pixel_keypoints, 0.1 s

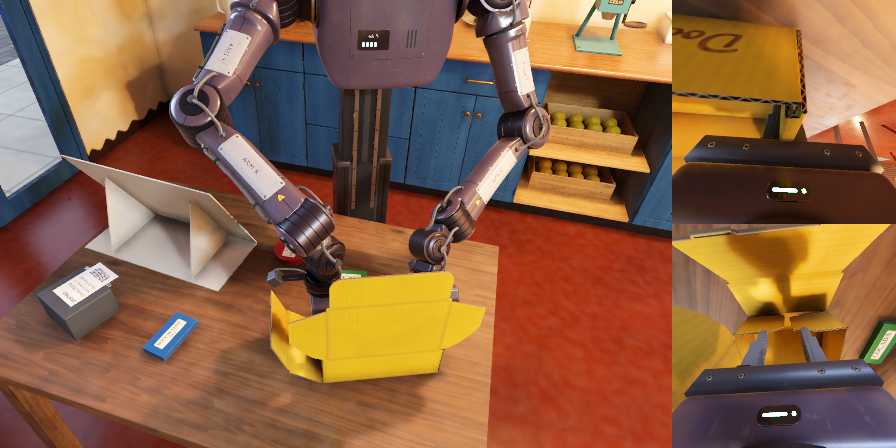R -25 210 940, 0 78 62, -12 -62 78, 47. L 202 248 990, 5 98 18, 99 -7 9, 10. Base. Camera 844, 1 -77 -63

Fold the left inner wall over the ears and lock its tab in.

R485597509487678508484636512 L591599512598679510587679510 B500500500
